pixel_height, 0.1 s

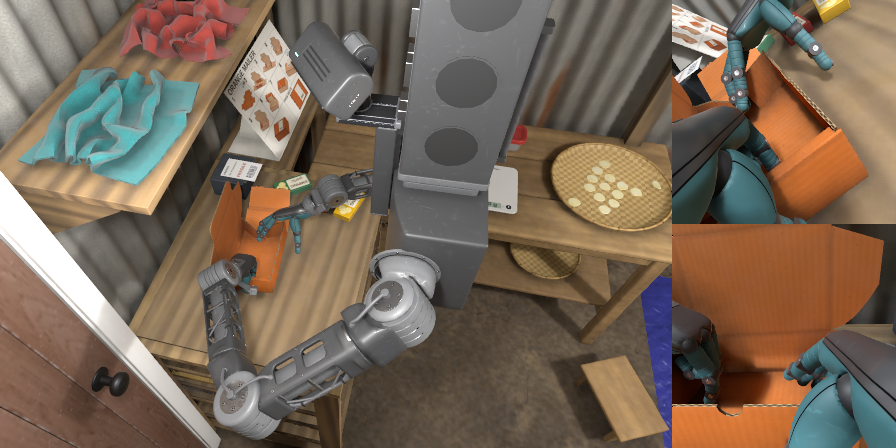R -187 1167 807, -30 75 -58, -94 -13 32, 96, tips 15 -15 122, 21 104 125, 4 108 125, -13 109 120. L -259 1190 693, 0 100 2, -20 2 -98, 20, tips 15 -21 125, 16 -69 124, 6 -44 73, -10 -41 65. Base. Camera 1216, -1 80 60, 100 2 0

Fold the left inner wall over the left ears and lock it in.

R278238058t501500501i500504498m501503498r500500501 L250284016499500500502t500503500i499493501r500501499
